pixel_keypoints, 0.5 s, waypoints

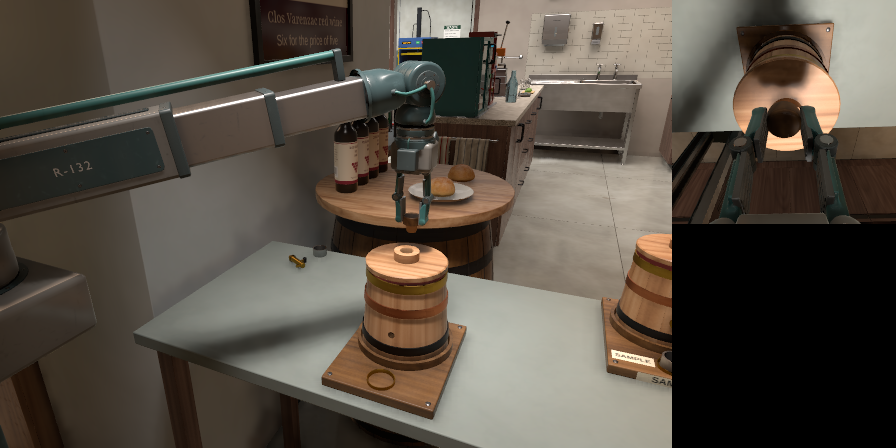R 138 -18 836, 2 93 36, 90 14 -42, 29. Base. Camera 557, -2 -93 -36

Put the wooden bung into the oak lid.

R572404472565502466576505480 B500500500
